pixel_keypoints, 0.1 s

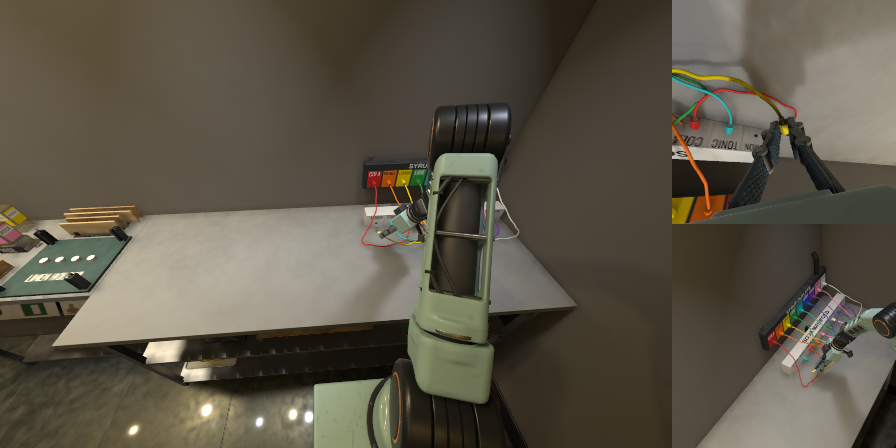R 194 36 889, -34 37 86, -73 48 -49, 14. Base. Head -4 44. Camera 756, 0 -72 -69

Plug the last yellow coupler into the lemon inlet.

R563492504548507504545509514 E501501
